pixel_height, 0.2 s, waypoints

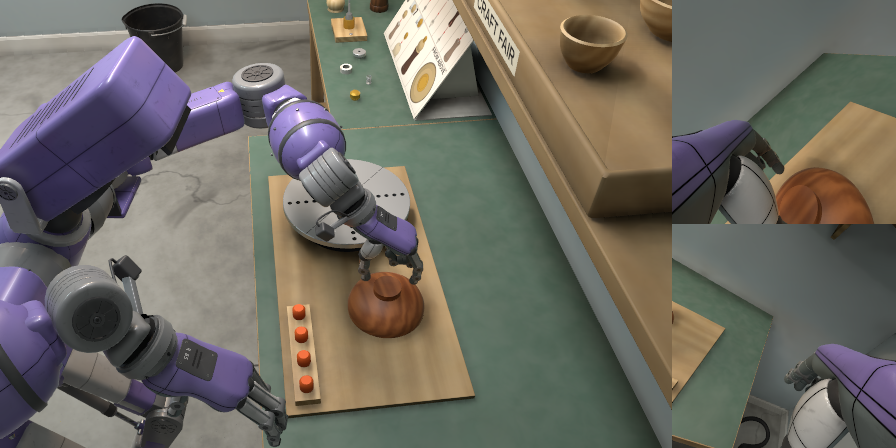R -122 687 403, 0 100 0, 100 0 -9, 96, tips 15 -12 123, 21 106 124, 4 106 125, -13 107 122. L 95 855 759, 0 100 0, -100 0 10, 43, tips 15 -7 125, 15 -87 125, 6 -44 74, -10 -40 66. Base. Camera 949, 0 70 72, 100 0 0

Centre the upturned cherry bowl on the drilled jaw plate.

L389278086500500500496t500497500i500504500m500500500r500500500 B500500500
